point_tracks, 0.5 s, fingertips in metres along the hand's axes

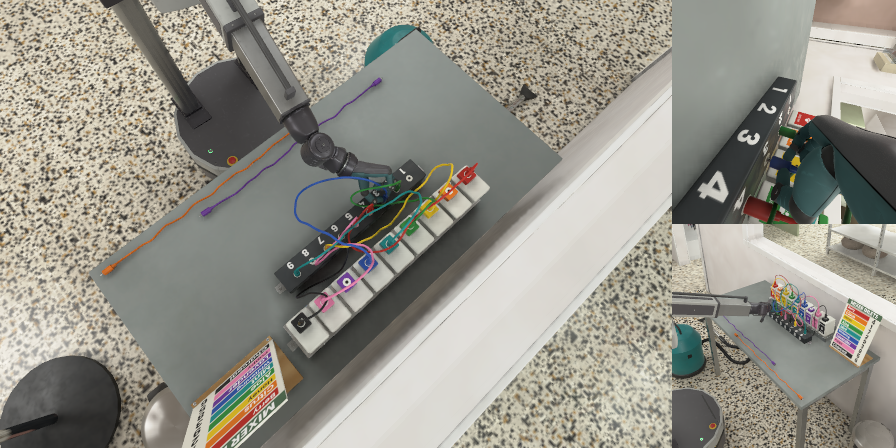R 133 -61 941, 43 86 29, 86 -48 16, 0, tips 16 36 105, 19 58 103, 7 32 70, -8 29 64, -17 31 56. Base. Camera 948, 2 -27 -96
0: (367.1, 158.4, 0.906)
1: (382.1, 201.6, 0.940)
2: (388.5, 198.0, 0.943)
3 thumb: (0.016, 0.036, 0.105)
4 index: (0.019, 0.058, 0.103)
5 middle: (0.007, 0.032, 0.070)
6 ring: (-0.008, 0.029, 0.064)
7 little: (-0.017, 0.031, 0.056)
base: (0.000, 0.000, 0.000)

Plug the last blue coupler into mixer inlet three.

0: (367.0, 159.9, 0.912)
1: (381.8, 202.7, 0.946)
2: (388.2, 199.2, 0.949)
3 thumb: (0.021, 0.058, 0.090)
4 index: (0.023, 0.040, 0.091)
5 middle: (0.007, 0.033, 0.069)
6 ring: (-0.009, 0.029, 0.063)
7 little: (-0.016, 0.031, 0.057)
